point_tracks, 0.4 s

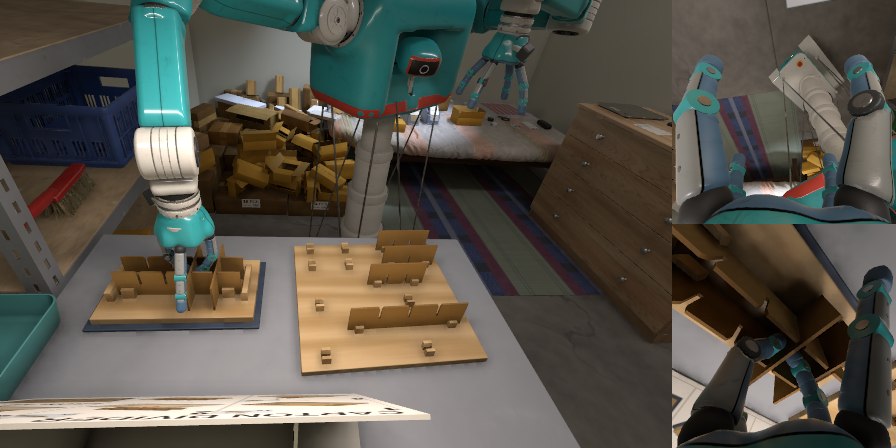R -242 77 584, -9 80 59, 99 1 14, 1, tips 0 -7 124, 85 0 117, 0 8 123, -80 0 120. L 332 -271 746, -9 81 59, -74 34 -58, 126, tips 0 73 123, 73 0 123, 0 -73 123, -73 0 123. Base. Camera 486, 9 -81 -58
0: (180.0, 210.2, 0.513)
1: (185.9, 268.6, 0.583)
2: (198.9, 268.5, 0.585)
3: (0.000, -0.007, 0.124)
4: (0.085, 0.000, 0.117)
5: (0.000, 0.008, 0.123)
6: (-0.080, 0.000, 0.120)
10: (510.0, 35.6, 0.676)
11: (471.1, 102.4, 0.704)
12: (504.0, 93.8, 0.789)
13: (0.000, 0.073, 0.123)
14: (0.073, 0.000, 0.123)
15: (0.000, -0.073, 0.123)
16: (-0.073, 0.000, 0.123)
base: (0.000, 0.000, 0.000)

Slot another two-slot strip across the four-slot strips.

0: (178.6, 199.2, 0.502)
1: (178.4, 260.0, 0.570)
2: (204.6, 260.0, 0.576)
3: (0.000, -0.018, 0.123)
4: (0.093, 0.000, 0.111)
5: (0.000, 0.017, 0.123)
6: (-0.089, 0.000, 0.114)
10: (510.1, 35.5, 0.676)
11: (471.2, 102.3, 0.704)
12: (504.1, 93.8, 0.788)
